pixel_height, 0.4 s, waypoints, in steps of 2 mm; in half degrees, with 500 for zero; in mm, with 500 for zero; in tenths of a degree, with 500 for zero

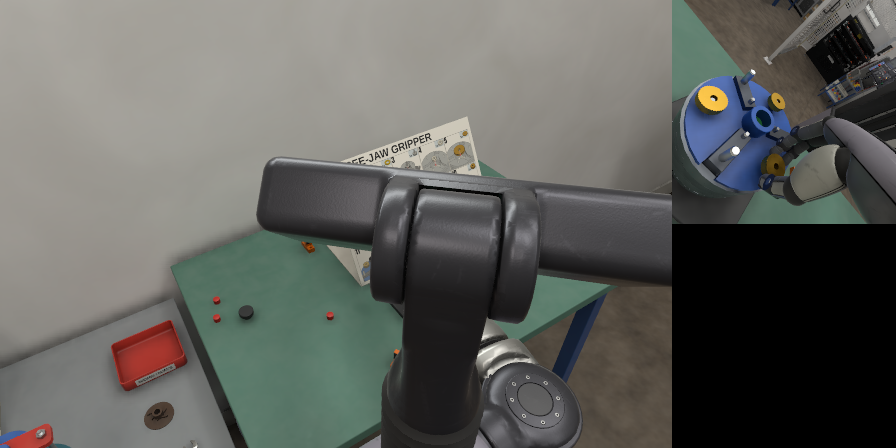R 132 758 738, 0 100 -1, 50 0 -87, 20, tips 13 23 105, 21 55 106, 5 56 104, -8 35 48. Base. Camera 1721, -3 64 77, 100 5 0

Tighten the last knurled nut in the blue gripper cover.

R414270481500458501508t500496500i500505500m500503500r500499501 B500500500
